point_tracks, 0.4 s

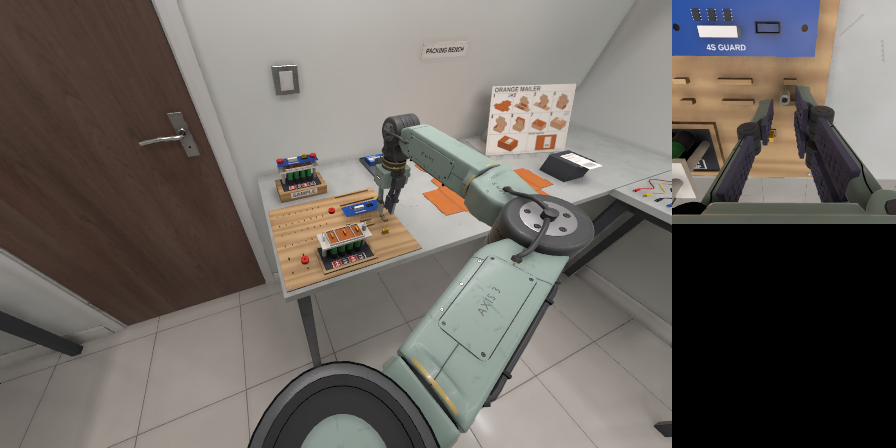R 158 -54 720, 0 72 69, 93 -24 26, 21. Base. Head 4 44. Camera 518, 0 -72 -70
0: (390.6, 173.5, 0.637)
1: (378.5, 207.6, 0.715)
2: (389.6, 204.8, 0.726)
base: (0.000, 0.000, 0.000)
head: (0.075, 0.770)

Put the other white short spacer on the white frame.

0: (390.3, 176.6, 0.644)
1: (378.3, 210.0, 0.722)
2: (389.4, 207.1, 0.733)
head: (0.072, 0.770)
